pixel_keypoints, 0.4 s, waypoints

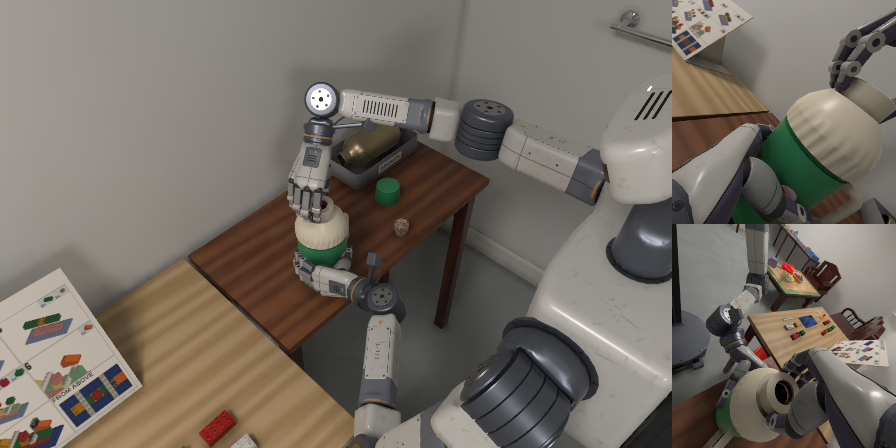R -35 -38 1125, 3 69 72, -29 70 -66, 53, tips 14 13 124, 22 81 125, 4 81 125, -13 76 122, -27 79 109. L -28 68 1225, -14 -51 85, 99 -12 10, 96, tips 18 13 123, 23 -109 122, 6 -108 125, -10 -108 121, -28 -102 104. Base. Camera 1010, -3 -70 -72

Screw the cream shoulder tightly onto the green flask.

R480407502494464490472480514t502520497i499487498m500492499r500498500l500498500 L494590504510539503465549505t495458501i498535505m500524501r500514503l500500500 B500500500
